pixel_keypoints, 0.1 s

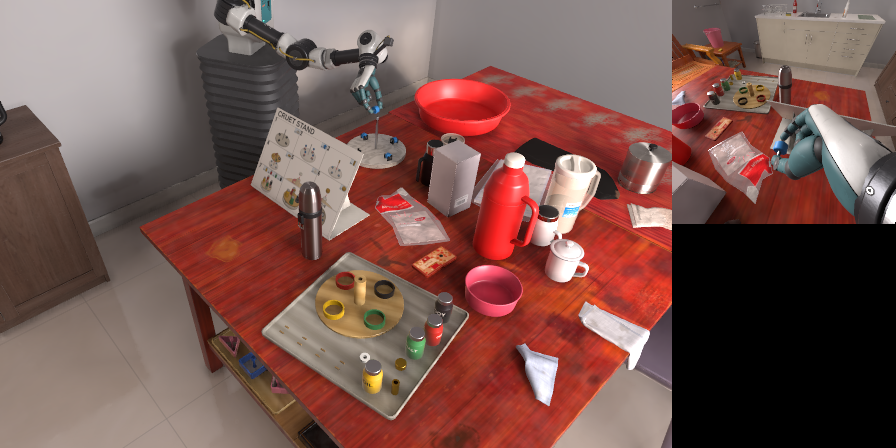R 127 -379 1705, 41 89 19, -72 44 -53, 16, tips 15 25 124, 15 68 126, 7 44 65, -10 42 58, -22 41 52. Base. Camera 1124, 0 -77 -64

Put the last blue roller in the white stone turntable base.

R523274500539324497535327502t502507499i501493499m500500500r500499500l501499501 B524549474
